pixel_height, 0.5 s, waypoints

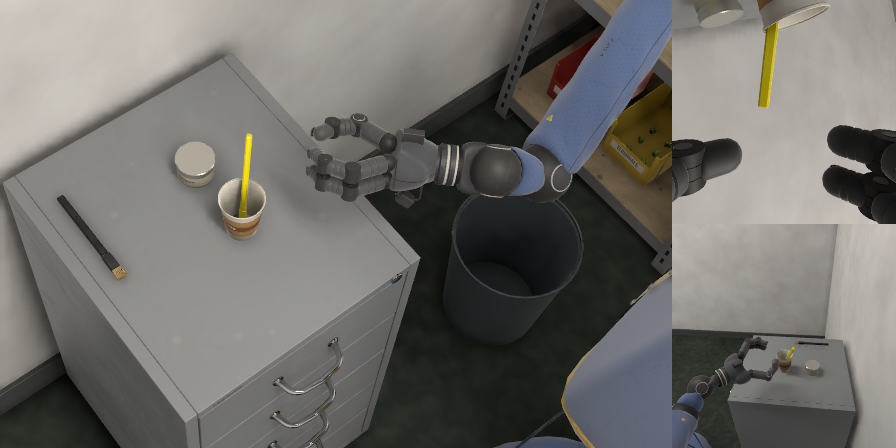R 77 1356 906, -99 1 11, -10 -38 -92, 56, tips 0 -40 165, 15 38 166, -15 38 166. Camera 1540, 7 86 50, 100 -8 0

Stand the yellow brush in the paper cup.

R326142200500500501501t500500499i500500500m500500500
